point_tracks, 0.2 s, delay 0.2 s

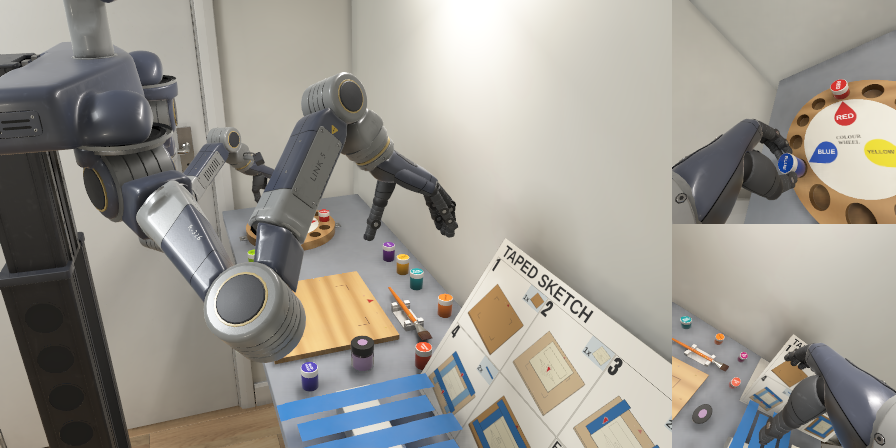R 109 8 870, 2 91 41, 97 -12 20, 96, tips 15 -12 123, 21 106 124, 4 106 125, -13 107 122, -28 104 102. L -199 -64 1618, 2 91 42, -67 33 -67, 23, tips 15 -27 124, 24 -65 126, 6 -64 125, -10 -43 56, -22 -42 51. Base. Camera 673, -2 -91 -41
0: (408.0, 153.2, 0.820)
1: (369.5, 232.3, 0.858)
2: (440.6, 223.5, 0.881)
3: (0.015, -0.012, 0.123)
4: (0.021, 0.106, 0.124)
5: (0.004, 0.106, 0.125)
6: (-0.013, 0.107, 0.122)
7: (-0.028, 0.104, 0.102)
10: (262.6, 160.9, 1.568)
11: (260.0, 202.9, 1.604)
12: (271.3, 198.4, 1.633)
13: (0.015, -0.027, 0.124)
14: (0.024, -0.065, 0.126)
15: (0.006, -0.064, 0.125)
16: (-0.010, -0.043, 0.056)
17: (-0.022, -0.042, 0.051)
base: (0.000, 0.000, 0.000)

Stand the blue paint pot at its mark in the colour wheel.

0: (408.1, 153.3, 0.820)
1: (369.6, 232.3, 0.858)
2: (440.7, 223.5, 0.882)
10: (263.0, 167.0, 1.575)
11: (262.5, 207.9, 1.616)
12: (269.7, 204.9, 1.635)
13: (0.017, -0.041, 0.120)
14: (0.022, -0.056, 0.123)
15: (0.006, -0.058, 0.123)
16: (-0.011, -0.044, 0.055)
